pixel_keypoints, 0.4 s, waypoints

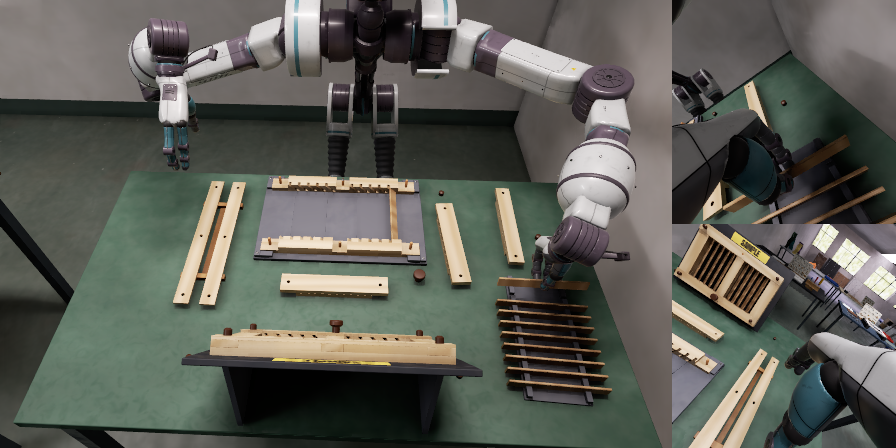R -375 -202 1188, 0 65 76, -3 76 -65, 119, tips 21 -14 152, 30 130 154, 6 130 155. L 518 141 1166, 1 79 61, -6 61 -79, 0, tips 22 -48 152, 33 -68 155, 9 -68 154. Base. Camera 1055, 0 -65 -76

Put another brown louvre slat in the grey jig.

R340321500t500500500i500500500m500500500 L680486514677551502671542508t502485494i498509497m499507497 B500500500
